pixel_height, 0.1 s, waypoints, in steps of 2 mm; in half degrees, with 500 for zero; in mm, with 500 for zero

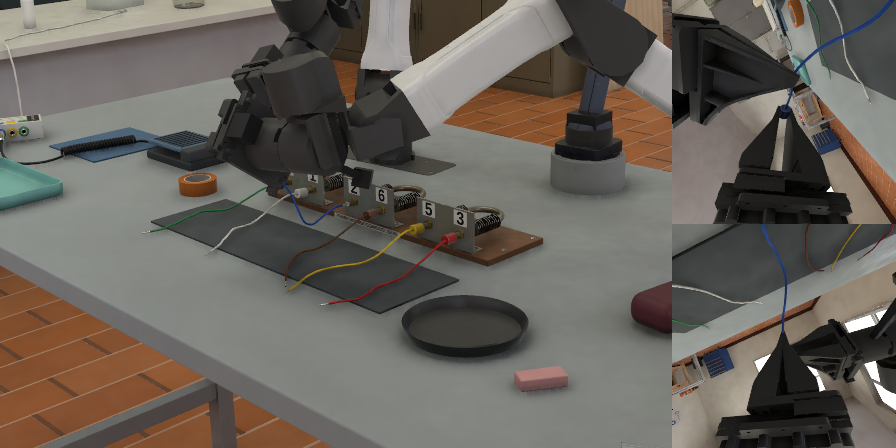R -93 379 1296, -46 58 -67, 68 -25 -69, 0. L -122 357 1268, -67 12 73, -37 79 -48, 11. Camera 1293, -1 33 94, 100 4 0

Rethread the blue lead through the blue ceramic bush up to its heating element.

R272165458498503496500 L249157466500503498497
